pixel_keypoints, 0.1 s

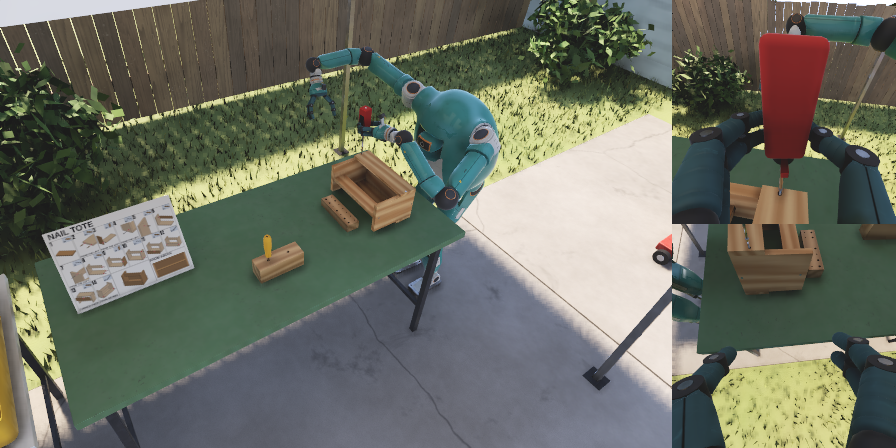R -64 -529 2189, 19 97 14, -86 23 -45, 106, tips 0 -62 146, 12 61 147, -12 61 146. L 126 -437 2004, -64 -38 66, 76 -42 50, 35, tips 0 28 145, 12 -24 145, -12 -24 145. Base. Camera 1359, 5 -73 -68

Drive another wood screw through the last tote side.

R481298500498333501473338498t500499500i500500500m500499501 L546364502530352500524356504t500460480i500531486m500533485
